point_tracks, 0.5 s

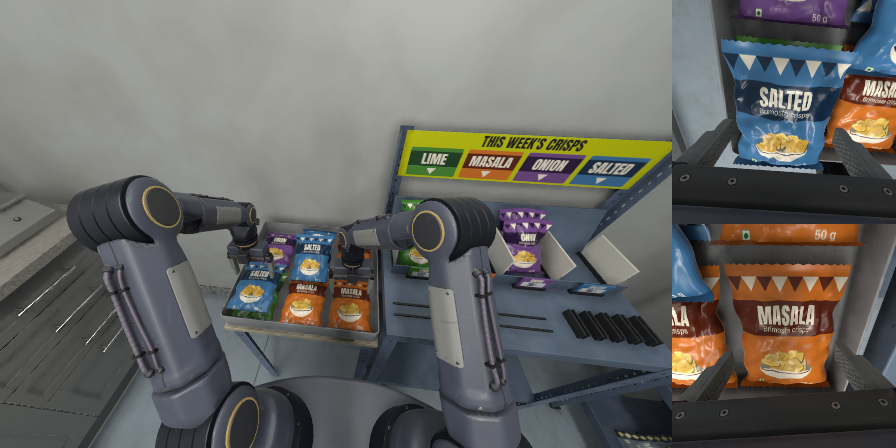R 49 218 748, -1 83 55, 100 2 -1, 110. L -270 159 742, -2 83 55, 99 8 -8, 110. Base. Camera 1542, 0 -71 -70
0: (351.2, 261.8, 0.682)
1: (330.1, 288.0, 0.749)
2: (369.0, 288.8, 0.747)
10: (246.2, 242.6, 0.675)
11: (272.5, 272.9, 0.736)
12: (234.7, 269.2, 0.747)
base: (0.000, 0.000, 0.000)

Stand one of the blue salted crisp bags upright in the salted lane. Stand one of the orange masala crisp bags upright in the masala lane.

0: (352.7, 269.6, 0.713)
1: (331.9, 292.6, 0.784)
2: (369.2, 296.3, 0.774)
10: (250.4, 251.8, 0.706)
11: (275.3, 280.1, 0.767)
12: (239.0, 276.4, 0.778)
